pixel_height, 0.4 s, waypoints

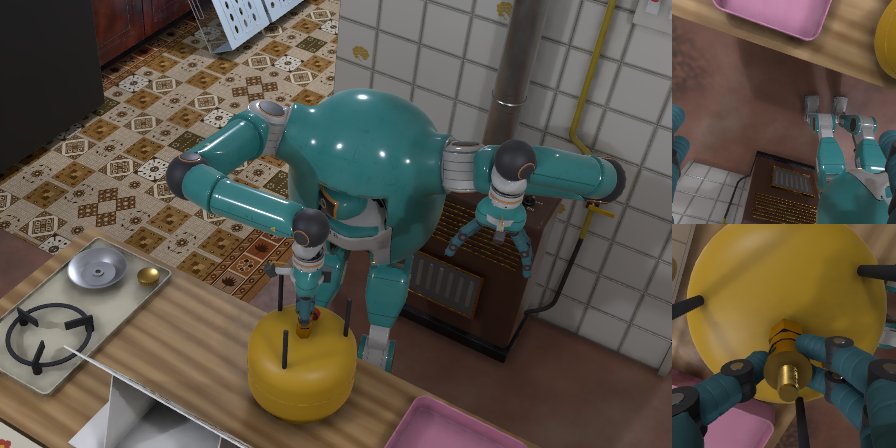R 24 1280 1159, 0 100 0, 2 0 100, 15, tips 0 -16 145, 12 16 146, -12 16 146. L 368 1107 1167, 0 100 0, -97 0 25, 126, tips 0 75 145, 12 -74 147, -12 -74 147. Base. Camera 1524, 5 66 75, 100 -7 0

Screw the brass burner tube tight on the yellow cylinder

R303313245500604499485t500523488i500482493m500481492 L488257417
